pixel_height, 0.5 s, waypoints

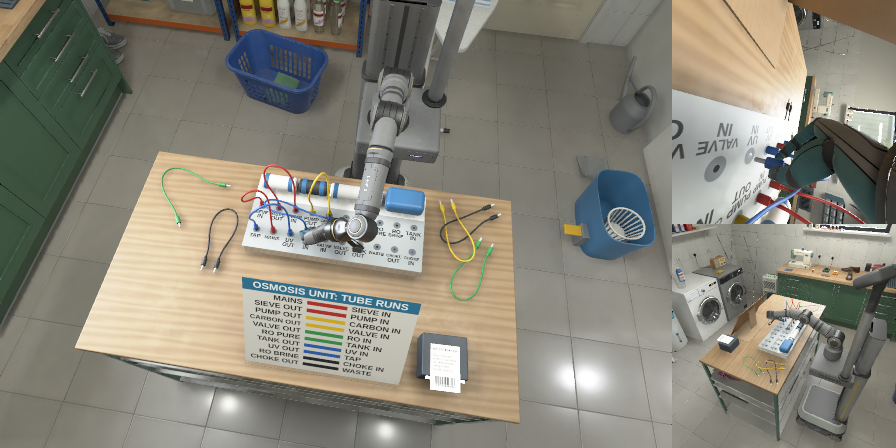R -62 1103 532, -31 72 62, -89 0 -45, 3, tips 11 28 105, 13 49 106, 5 38 52. Base. Camera 1191, 2 89 45, 100 -2 0

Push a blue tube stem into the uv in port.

R306232080500500500497t502512496i502487496 B500500500
